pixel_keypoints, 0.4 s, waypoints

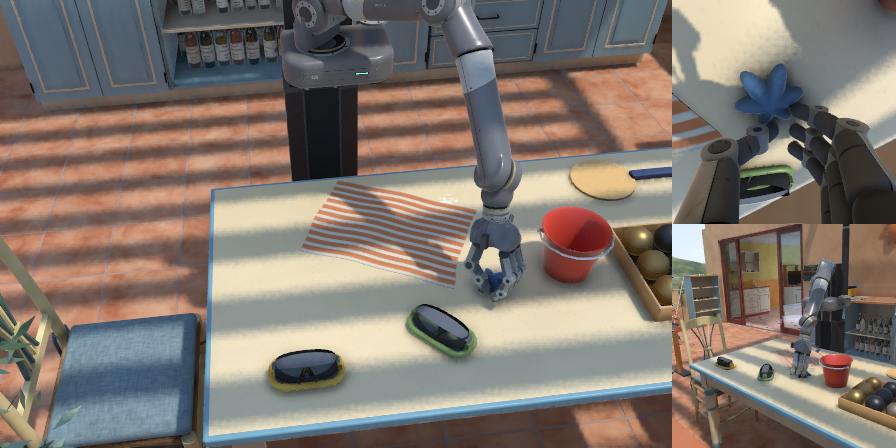R 369 145 1561, 5 92 38, 81 19 -56, 13, tips 0 -19 176, 30 17 178, 0 17 178, -30 17 178. Camera 1203, -2 -74 -68

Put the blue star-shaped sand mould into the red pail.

R655497523642555534655566529t500500501i500500500m500500500r500500500
